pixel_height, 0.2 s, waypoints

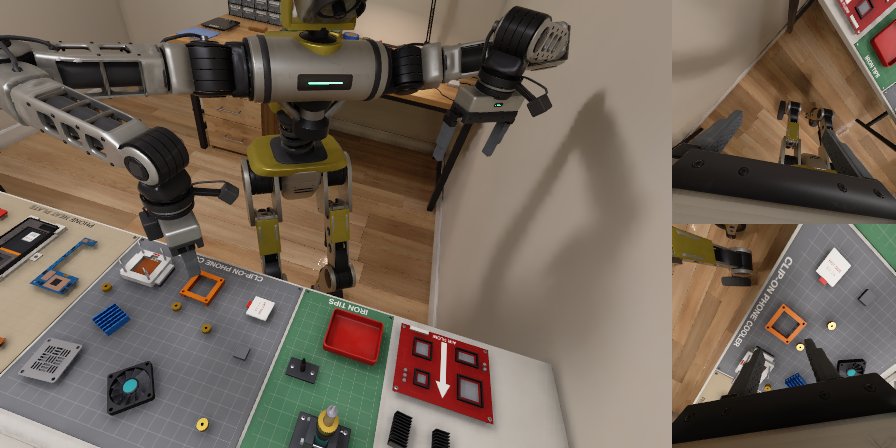R -204 467 356, -1 100 0, 55 1 -84, 56. L 297 311 549, 0 100 0, -95 0 -32, 110. Base. Camera 571, 9 70 71, 99 -13 0

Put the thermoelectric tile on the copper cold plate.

R209263104499534499500 L464150260500500500500 B500500500
